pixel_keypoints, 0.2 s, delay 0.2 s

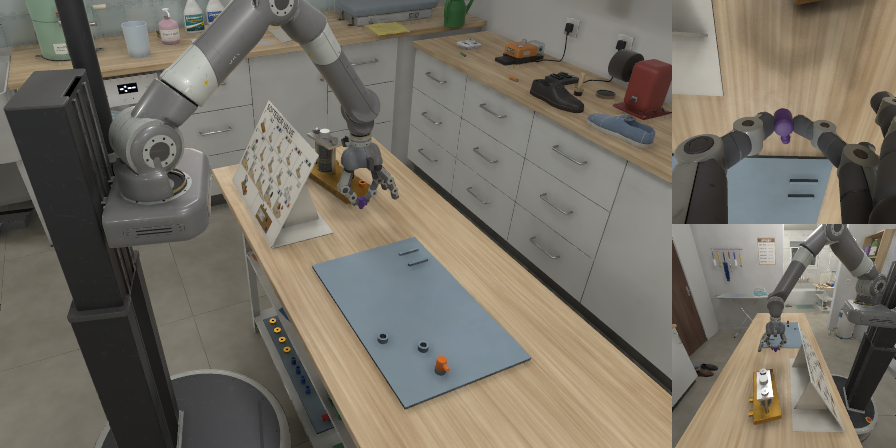R 73 -79 1593, 4 82 58, 91 -27 32, 15, tips 0 -21 175, 30 95 177, 0 18 178, -30 95 176. Base. Camera 936, 0 -82 -57

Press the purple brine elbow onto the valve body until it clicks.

R513377560511430559516427556t500518492i500500500m500472486r500500500 B500500500
